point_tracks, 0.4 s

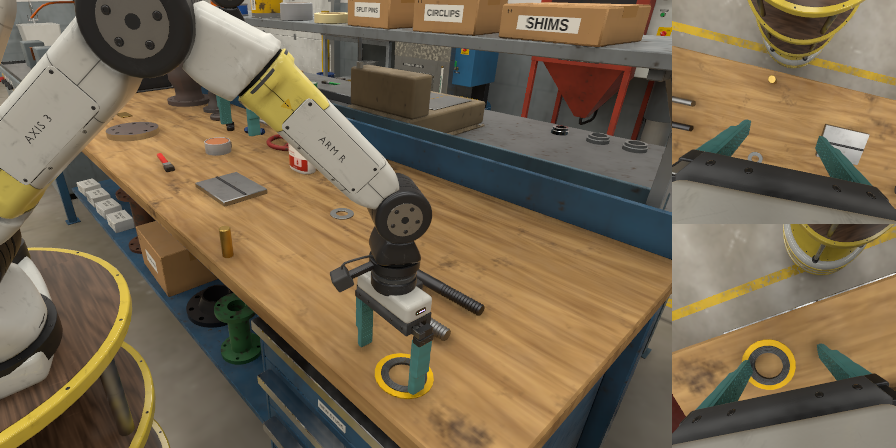R 83 211 695, 1 89 46, -57 -37 74, 110. L -208 -216 963, 0 88 47, -65 -36 67, 110. Camera 526, 0 -88 -47
0: (391.5, 295.6, 0.640)
1: (417.5, 384.8, 0.647)
2: (362.6, 335.3, 0.742)
10: (232.5, 64.3, 0.907)
11: (224.0, 116.8, 1.007)
12: (254.3, 129.1, 0.919)

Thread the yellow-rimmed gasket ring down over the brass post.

0: (395.6, 287.6, 0.628)
1: (420.7, 378.6, 0.637)
2: (364.7, 328.0, 0.732)
10: (232.8, 64.4, 0.907)
11: (224.3, 116.9, 1.006)
12: (254.7, 129.2, 0.919)
